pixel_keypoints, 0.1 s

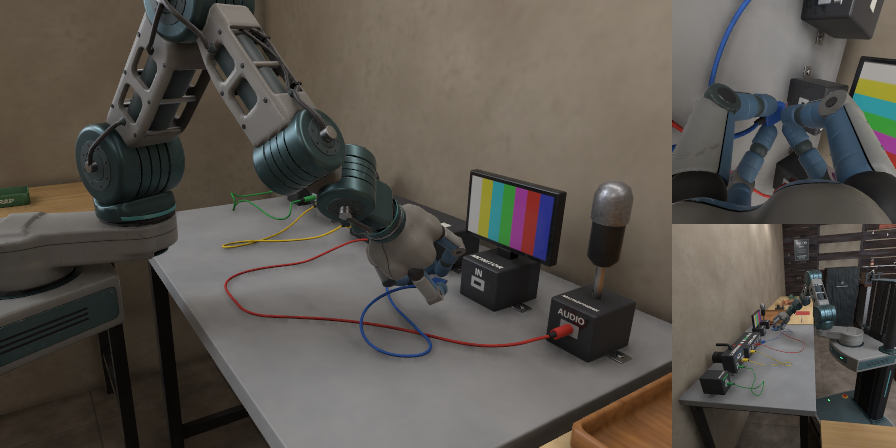R 150 75 805, 53 47 71, 84 -43 -33, 15, tips 0 -23 156, 9 0 150, 0 11 151, -24 0 157. Base. Camera 391, 0 -95 -31

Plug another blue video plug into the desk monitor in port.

R569522532607583510618576512t500515493i490500494m500491495r526500486 B500500500
